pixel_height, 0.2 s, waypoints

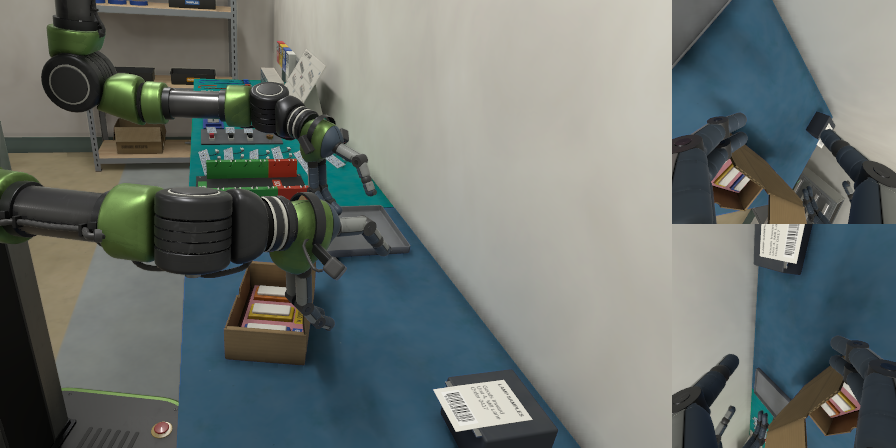R 44 359 555, 55 75 36, -62 66 -43, 100, tips 0 -59 145, 12 58 147, -12 58 147. L 50 365 832, 52 75 -41, 59 -66 -47, 81, tips 0 50 146, 12 -48 146, -12 -48 147. Base. Camera 543, 3 45 89, 100 -7 0

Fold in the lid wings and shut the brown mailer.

R352282181500502501501t500500500i500500500m500500500 L350200175500498500501t500500500i500500501m500500500 B500500500
